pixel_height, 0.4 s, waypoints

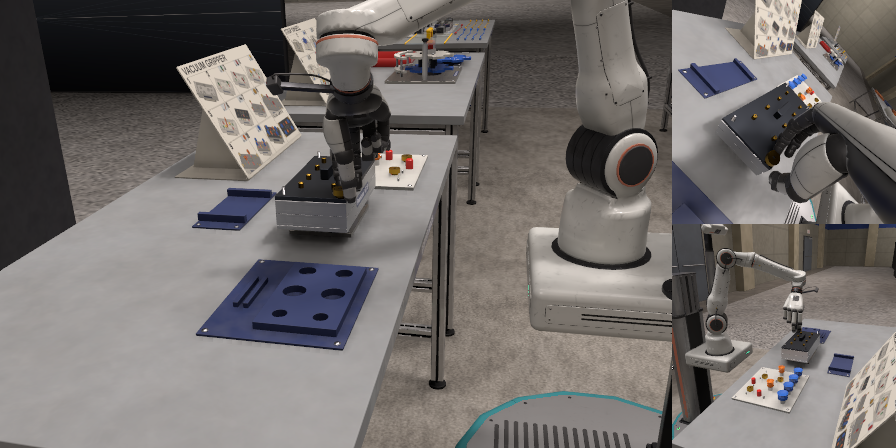R 9 364 1102, 6 100 0, 2 0 100, 32, tips 21 38 176, 35 87 175, 9 95 178, -14 57 94, -30 55 84. Base. Camera 468, -1 37 93, 100 4 0

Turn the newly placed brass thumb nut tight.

R352186101499499500503t500501500i500505503m500500500r500500499l501500500 B499500501
